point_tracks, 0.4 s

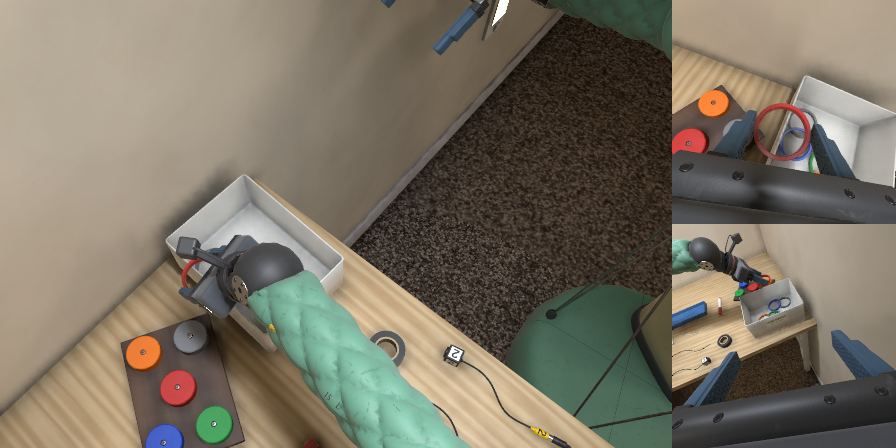R 118 -302 896, -66 70 28, -59 -71 39, 110. L -201 75 912, -57 4 82, 52 -75 40, 65. Camera 986, 0 -47 -88
0: (472.5, -46.4, 0.863)
1: (443.0, 46.2, 0.871)
2: (386.9, -4.6, 0.921)
10: (236.6, 275.1, 0.814)
11: (219.0, 251.0, 0.930)
12: (184.5, 295.3, 0.895)

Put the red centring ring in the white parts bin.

0: (472.4, -46.4, 0.863)
1: (442.9, 46.0, 0.872)
2: (386.8, -4.7, 0.922)
10: (253.9, 227.1, 0.851)
11: (241.7, 207.8, 0.968)
12: (207.0, 239.7, 0.941)
